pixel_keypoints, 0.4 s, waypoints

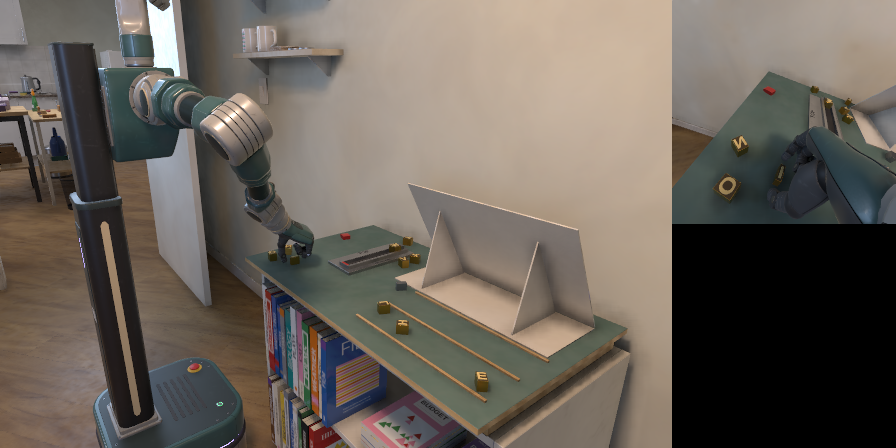R -113 89 1263, -13 82 56, 88 -16 44, 27, tips 15 18 124, 15 76 125, 6 44 74, -10 40 66, -22 39 59. Base. Camera 569, -1 -95 -32

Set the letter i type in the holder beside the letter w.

R462493500452548502464544498t500506500i500491500m500500500r500500500l500500499 B500500500
